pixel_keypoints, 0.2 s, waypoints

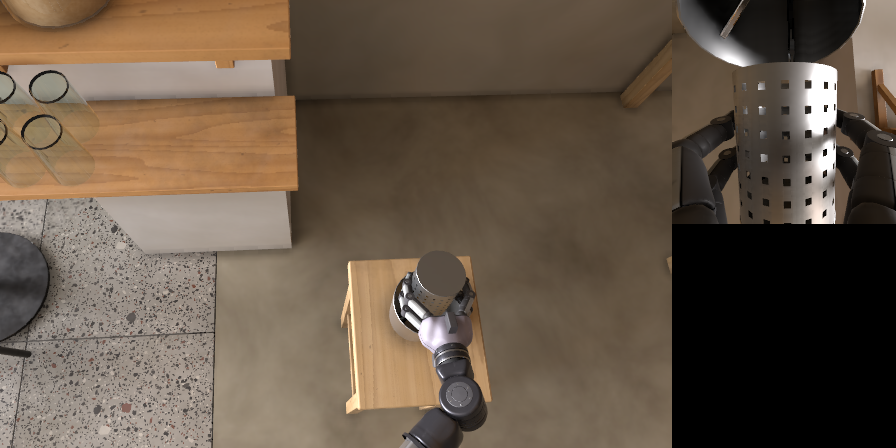R 189 116 1059, -7 -71 70, -100 2 -9, 82, tips 19 -48 146, 18 49 147, -18 46 147, -18 -43 147. Camera 1885, 4 -36 -93

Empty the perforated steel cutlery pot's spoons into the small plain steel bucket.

R609667500617587499574589500t500527497i500462494m500460491r500537491
